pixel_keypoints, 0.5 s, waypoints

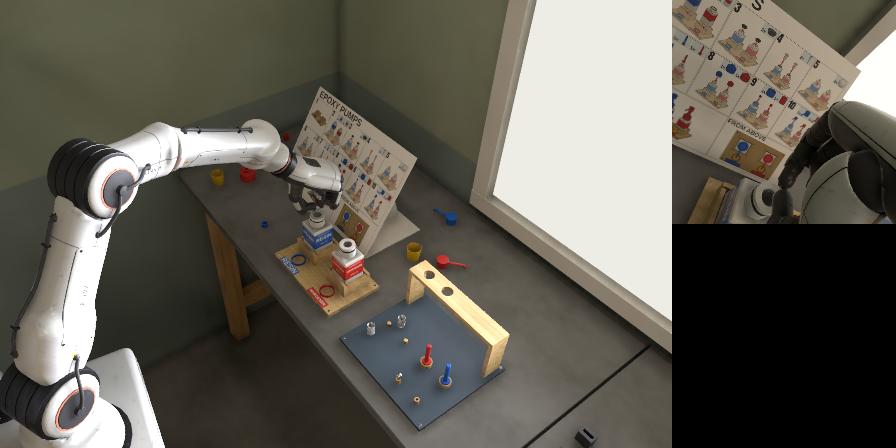R -42 -35 1448, 5 72 69, 90 -32 28, 0, tips 24 52 154, 26 77 156, 9 64 89, -14 61 79, -31 59 72. Base. Camera 1942, -1 -73 -68

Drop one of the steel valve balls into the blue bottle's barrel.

R479429511477487511485483510t501508497i501492496m500500500r500500500l501500500 B500500500
